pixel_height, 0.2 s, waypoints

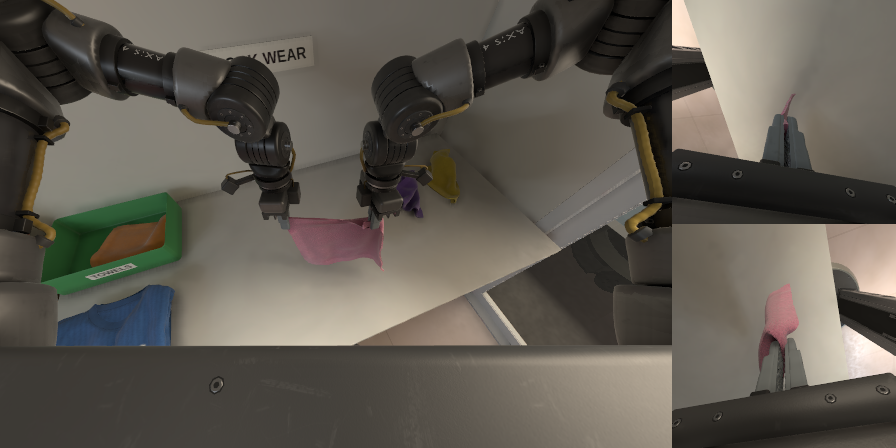R 90 443 304, 1 99 -10, 28 -10 -96, 5. L -121 445 304, 0 99 -10, 0 10 99, 3. Base. Head 0 56. Camera 746, 0 83 56, 100 0 0

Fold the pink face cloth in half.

R373227299497518498499 L283228297498500500498 B500500500
